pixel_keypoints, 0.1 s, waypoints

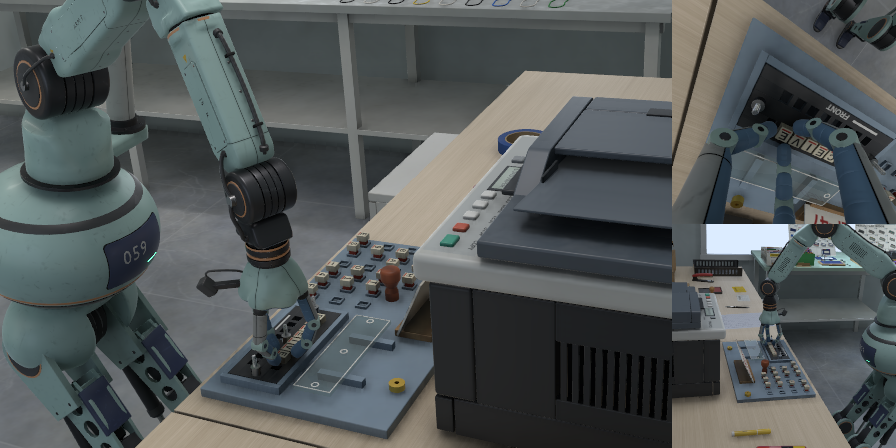R -78 178 1453, 8 88 46, 45 -45 77, 24, tips 0 -18 146, 18 10 147, -18 10 147. Base. Camera 811, -9 -90 -42

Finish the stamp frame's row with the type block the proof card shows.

R435576500436698499453671501t500497501i501501500m500500500 B500500500
